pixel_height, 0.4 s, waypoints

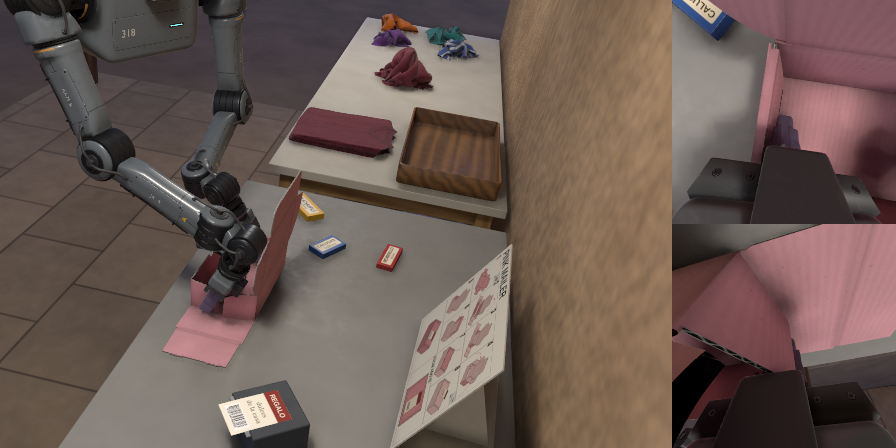R -173 990 1240, -39 91 12, -28 1 -96, 8. L -88 991 1453, 44 90 0, -24 12 -96, 0. Base. Camera 1013, 6 51 86, 99 -12 0

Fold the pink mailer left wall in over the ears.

R204307015499497501492 L254249049496498506501 B500500500
